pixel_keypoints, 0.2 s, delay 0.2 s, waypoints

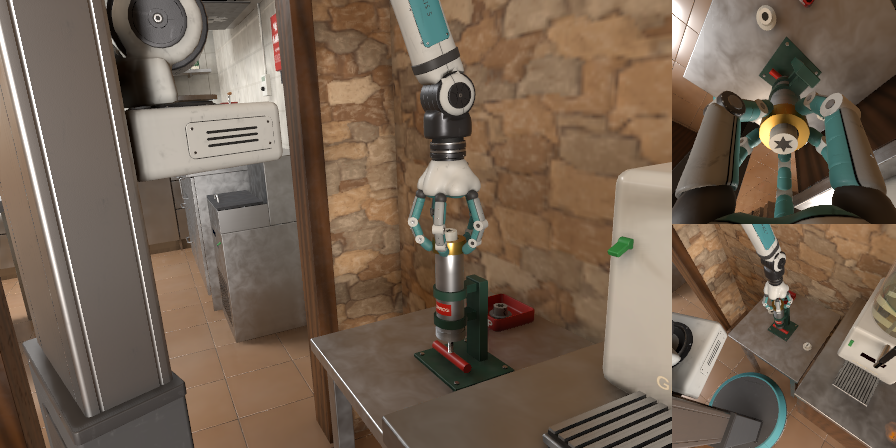R 200 33 836, 7 97 25, 14 24 -96, 52, tips 0 -34 146, 33 -11 146, 21 27 146, -19 28 146, -32 -10 146. Base. Camera 1224, -8 -97 -25

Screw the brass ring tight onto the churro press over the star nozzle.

R610424498610517490612532508t500523489i468512482m478474482r517473483l531507483 B500500500
